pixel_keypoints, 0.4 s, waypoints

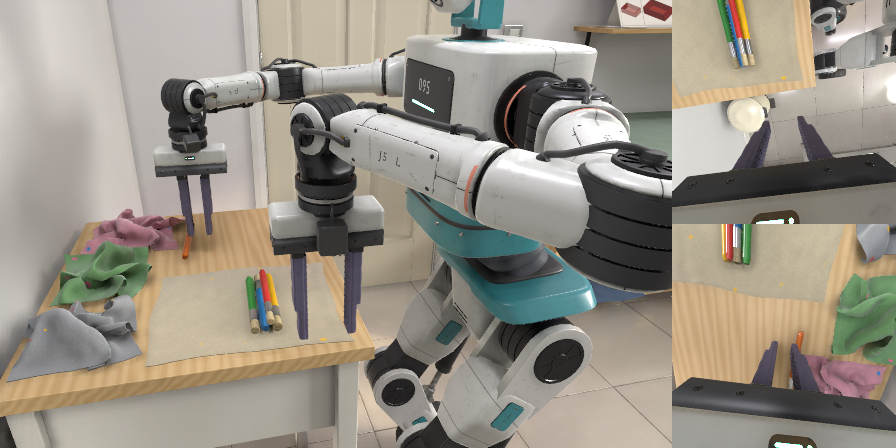R -273 8 985, 0 91 41, -98 8 -18, 24. L -12 129 634, 0 91 41, 98 -9 20, 51. Base. Camera 1270, 0 -91 -41

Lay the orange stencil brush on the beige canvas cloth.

R346414535366495534341498534 L489523500 B500500500
